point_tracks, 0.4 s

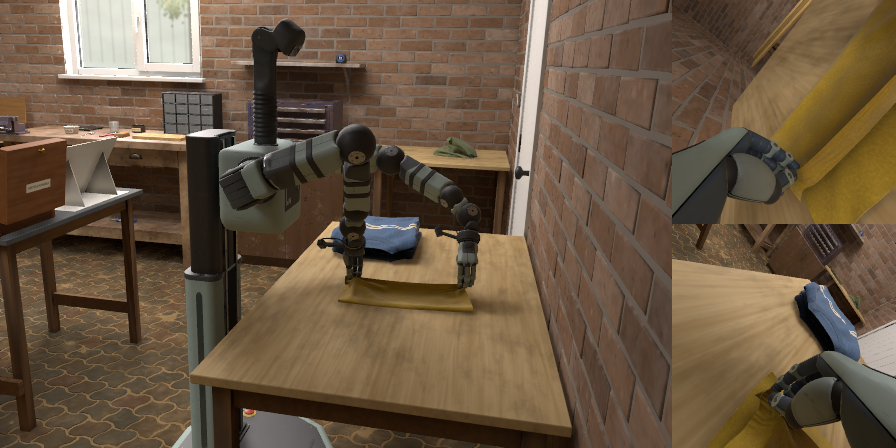R 41 151 1755, -1 97 26, 12 -26 96, 0, tips 15 40 101, 18 49 105, 3 44 104, -11 42 102. L 353 167 1716, -3 97 23, 13 -23 97, 0, tips 12 -41 101, 19 -48 106, 3 -45 104, -10 -40 102. Base. Camera 1438, 2 -97 -26
0: (350.1, 235.3, 1.723)
1: (349.1, 276.7, 1.745)
2: (349.8, 274.4, 1.764)
3: (0.015, 0.040, 0.101)
4: (0.018, 0.049, 0.105)
5: (0.003, 0.044, 0.104)
6: (-0.011, 0.042, 0.102)
10: (464.3, 241.3, 1.688)
11: (460.8, 281.5, 1.726)
12: (461.3, 283.8, 1.706)
13: (0.012, -0.041, 0.101)
14: (0.019, -0.048, 0.106)
15: (0.003, -0.045, 0.104)
16: (-0.010, -0.040, 0.102)
base: (0.000, 0.000, 0.000)

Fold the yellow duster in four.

0: (350.1, 238.8, 1.734)
1: (349.1, 279.9, 1.755)
2: (349.8, 277.5, 1.774)
3: (0.017, 0.061, 0.089)
4: (0.016, 0.030, 0.096)
5: (0.004, 0.039, 0.100)
10: (463.6, 244.9, 1.700)
11: (460.1, 284.7, 1.737)
12: (460.6, 287.1, 1.718)
13: (0.017, -0.062, 0.089)
14: (0.017, -0.028, 0.096)
15: (0.004, -0.037, 0.101)
